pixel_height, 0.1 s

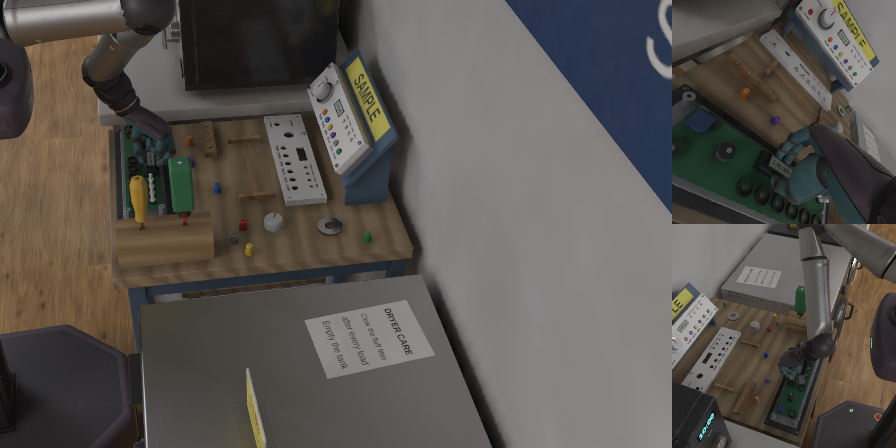R -353 1158 1553, -12 98 -16, 98 14 14, 21, tips 15 28 124, 24 63 125, 6 65 125, -10 41 61, -22 40 55. Base. Camera 1209, 3 65 76, 100 -5 0

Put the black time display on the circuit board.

R150159049498500493485t501506499i499496499m500499500r500500500l500500500 B500500500
